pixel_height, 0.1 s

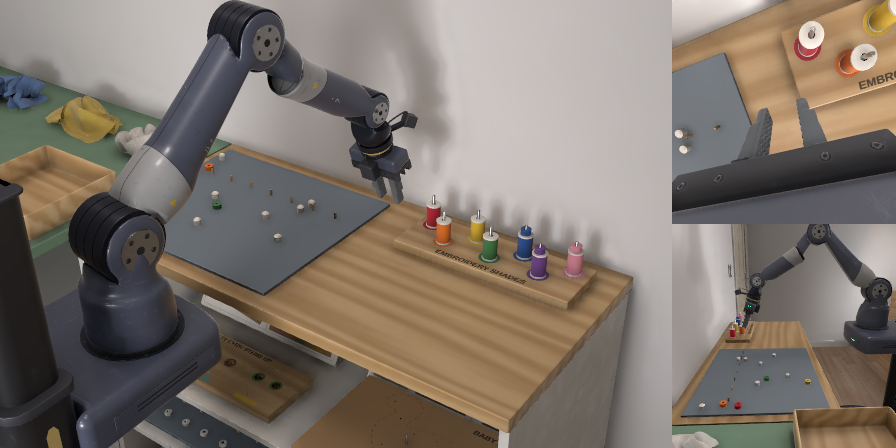R 84 899 1643, 21 95 24, 77 -1 -64, 31. Base. Camera 1009, -1 51 86, 100 3 0

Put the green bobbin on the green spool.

R363191106499490503500 B500500500
